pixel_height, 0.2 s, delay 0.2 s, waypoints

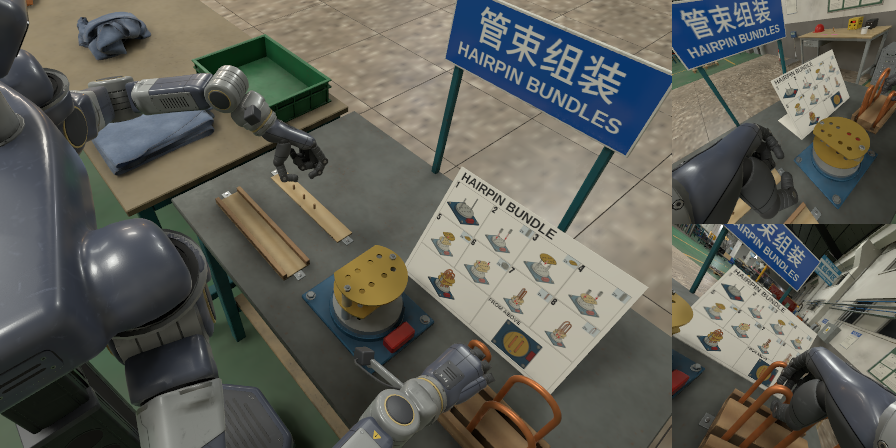R 220 767 326, 36 89 28, 71 -45 54, 21, tips 15 28 124, 21 64 125, 4 63 125, -12 61 122, -28 65 109. L -64 659 691, 13 90 -40, -95 0 -32, 11, tips 18 -29 106, 18 -65 108, 6 -43 74, -10 -40 66, -22 -39 60. Base. Camera 942, 0 76 66, 100 -1 0

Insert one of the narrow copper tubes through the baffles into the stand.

R457369174500501500488t500505500i500493500m500492500r500490499l500490500 L302180283t500500500i500500500m500500500r500500500l500500499 B500500500
